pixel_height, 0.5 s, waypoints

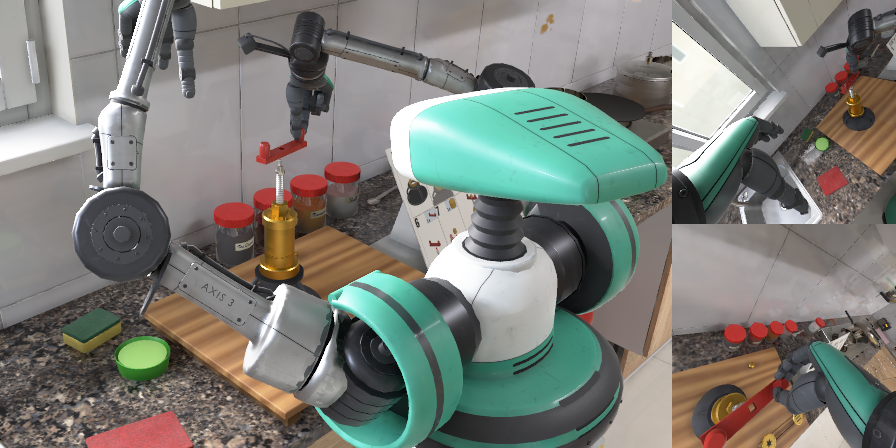R -48 569 1432, -5 100 -4, 9 5 100, 10, tips 15 34 124, 23 57 125, 6 61 125, -10 43 56, -22 42 51. L -194 340 1029, 1 100 1, 48 0 -88, 96, tips 15 12 123, 21 -106 124, 4 -106 125, -13 -107 122, -28 -104 102. Base. Camera 972, 2 47 88, 100 -4 0

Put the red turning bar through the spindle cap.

R295130401502500500490t501517494i499494498m500492496r500500500l500500500 L172073633 B500500500
